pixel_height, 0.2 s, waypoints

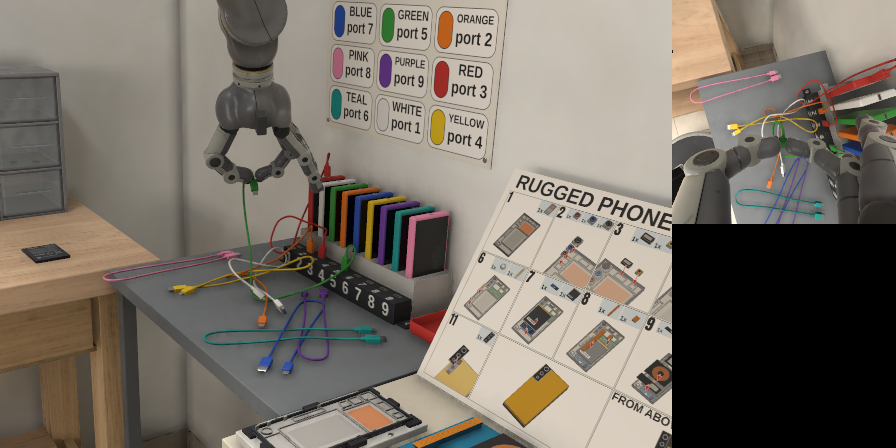R -120 285 1189, -2 93 37, 96 -9 28, 4, tips 0 -16 159, 30 101 174, 0 11 161, -30 96 176. Base. Camera 473, 1 29 96, 100 -4 0

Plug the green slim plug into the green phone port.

R270164208526543497496t500512492i500500500m500481488 B500500500
